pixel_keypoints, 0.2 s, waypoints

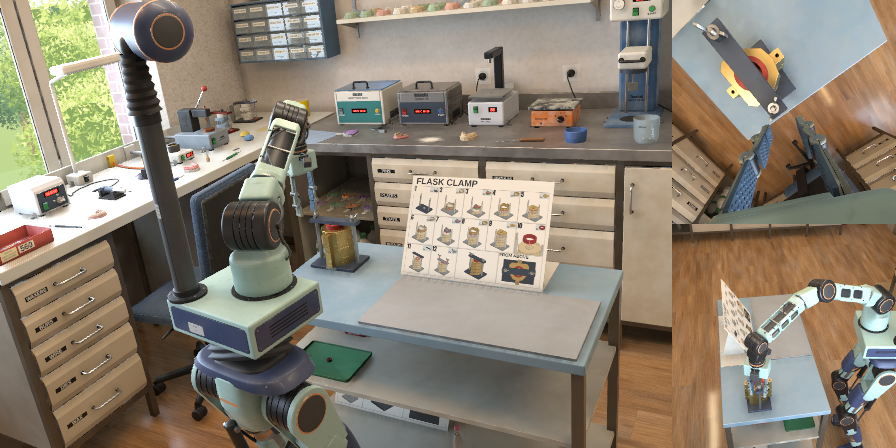R -94 -53 2151, 14 93 35, -78 32 -54, 43. Base. Camera 893, -13 -92 -36

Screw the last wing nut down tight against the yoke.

R469423497484471497465481497 B500500500
